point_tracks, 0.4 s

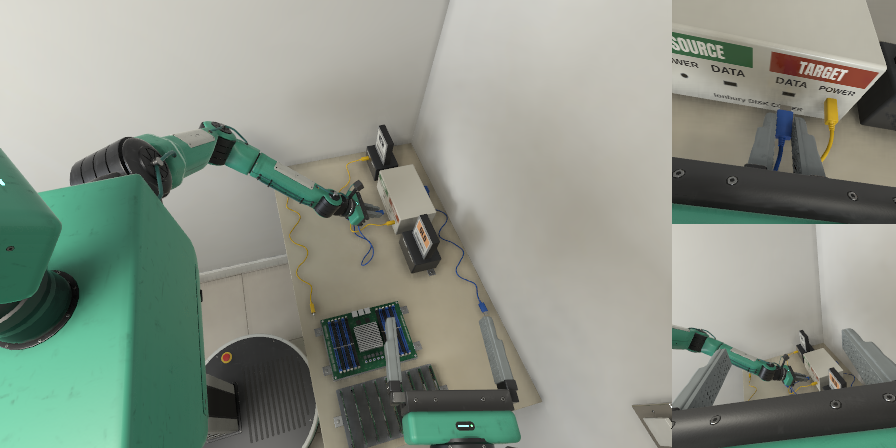R 129 131 417, -1 -81 58, 100 -1 0, 110. L 143 -42 1164, 81 11 57, 25 82 -51, 16. Base. Camera 1019, 0 -52 -85
0: (460.0, 442.0, 0.347)
1: (386.4, 328.1, 0.417)
2: (490.0, 327.0, 0.417)
10: (348.8, 206.3, 1.096)
11: (377.4, 215.2, 1.155)
12: (374.2, 206.9, 1.173)
base: (0.000, 0.000, 0.000)

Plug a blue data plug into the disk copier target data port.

0: (460.8, 441.8, 0.348)
1: (387.2, 328.0, 0.417)
2: (490.6, 326.9, 0.418)
10: (349.2, 206.8, 1.095)
11: (377.1, 213.9, 1.159)
12: (375.3, 209.3, 1.169)
